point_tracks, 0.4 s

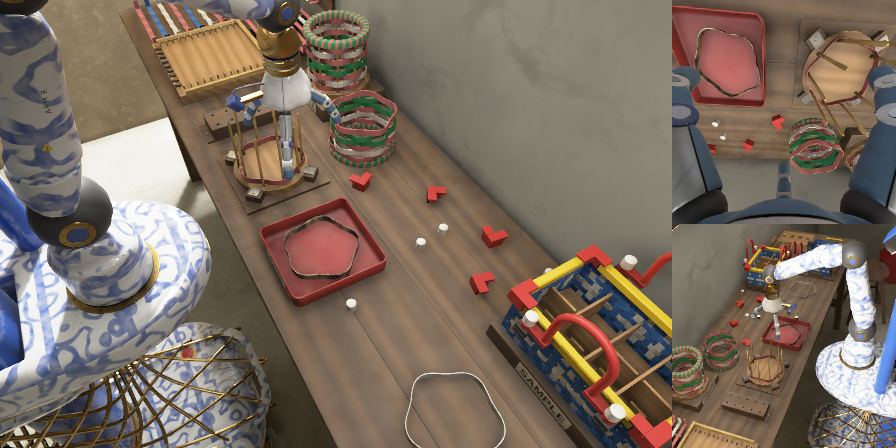R -83 -158 863, 2 63 78, -2 -78 63, 142, tips 0 -96 137, 83 48 138, -83 48 138. Base. Camera 757, -1 -63 -77
0: (283.6, 81.9, 0.769)
1: (288.3, 168.6, 0.812)
2: (292.3, 110.3, 0.913)
3: (0.000, -0.096, 0.137)
4: (0.083, 0.048, 0.138)
5: (-0.083, 0.048, 0.138)
base: (0.000, 0.000, 0.000)

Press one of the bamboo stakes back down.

0: (271.6, 66.0, 0.799)
1: (263.2, 149.3, 0.844)
2: (293.0, 97.0, 0.941)
3: (0.000, -0.097, 0.137)
4: (0.084, 0.048, 0.138)
